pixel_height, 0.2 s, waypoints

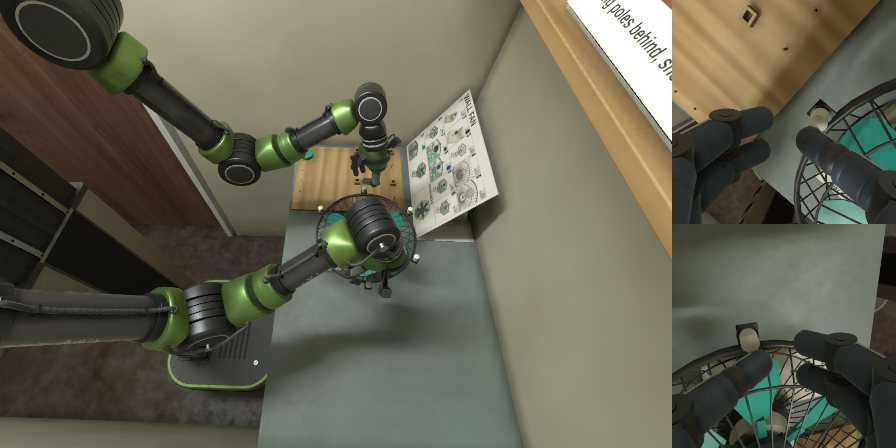R 68 663 250, -28 96 0, -96 -28 -2, 14, tips 0 -16 146, 12 15 146, -12 15 146. L 78 664 554, -14 96 23, 50 28 -82, 14, tips 0 16 145, 12 -15 146, -12 -15 147. Base. Camera 877, 0 86 51, 100 0 0

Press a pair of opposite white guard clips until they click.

R363276213500500500501t500500500i500500500m500501500 L362175213500500500501t500500500i500500500m500500500 B500500500
